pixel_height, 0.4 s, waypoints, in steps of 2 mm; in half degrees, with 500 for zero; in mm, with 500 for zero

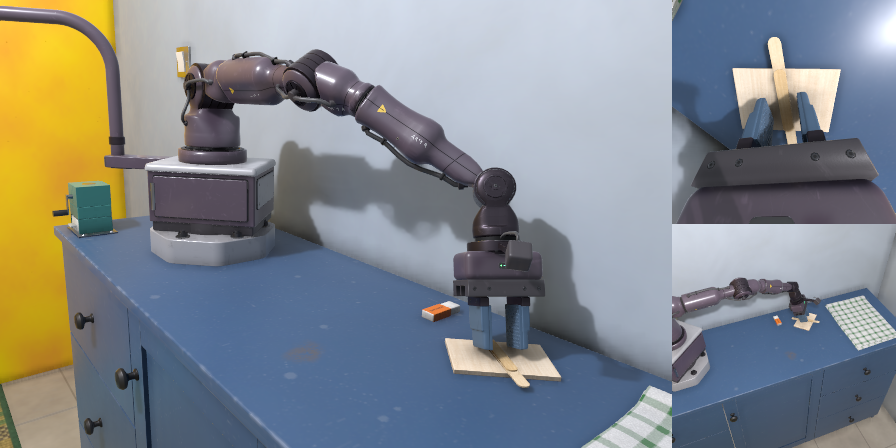R 209 272 566, 4 93 -35, -100 0 -10, 32. Camera 1098, 1 23 97, 100 -4 0

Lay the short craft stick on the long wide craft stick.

R497320424500501500500
